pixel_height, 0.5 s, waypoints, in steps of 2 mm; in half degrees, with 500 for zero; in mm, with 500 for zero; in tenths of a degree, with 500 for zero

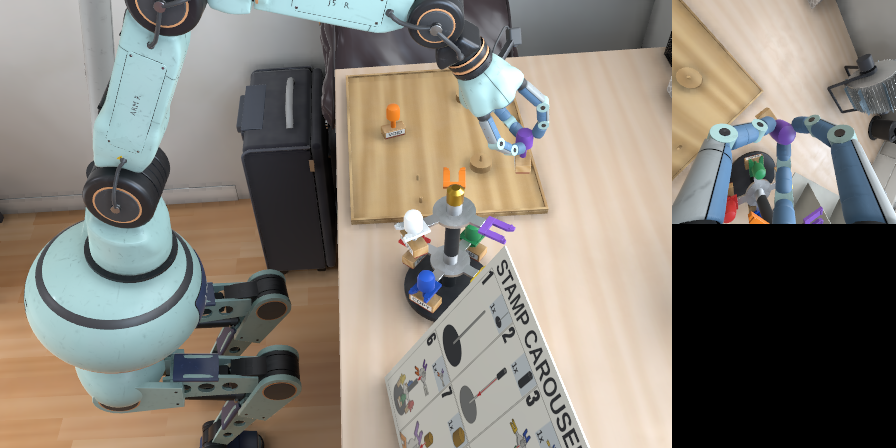R 231 704 795, 55 84 -6, 30 -26 -92, 22, tips 0 -19 146, 16 9 146, -17 10 146. Base. Camera 1644, -5 74 67, 100 7 0

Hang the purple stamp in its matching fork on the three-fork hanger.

R555182479499538500485t500509496i491494496m510493495 B500500500
